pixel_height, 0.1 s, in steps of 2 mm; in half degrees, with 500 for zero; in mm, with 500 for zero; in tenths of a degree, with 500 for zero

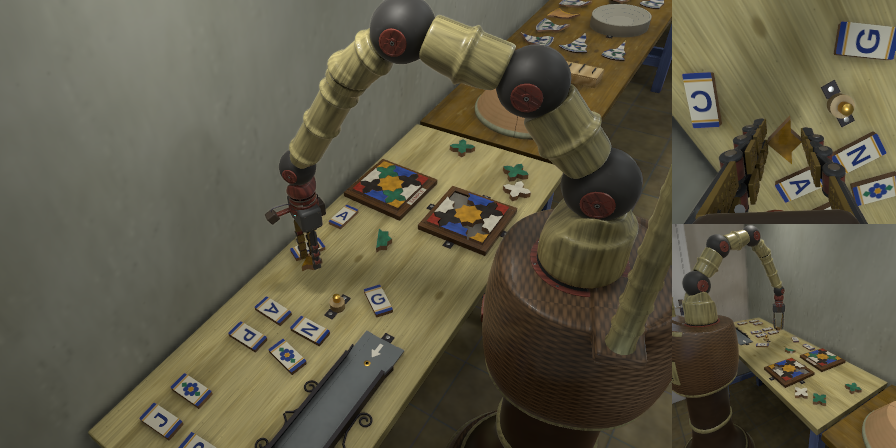R -147 1012 1014, 0 100 -1, 44 -1 -90, 39. Base. Camera 1963, -6 67 74, 100 8 0

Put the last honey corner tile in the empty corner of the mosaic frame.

R332243475500504499494 B500500500
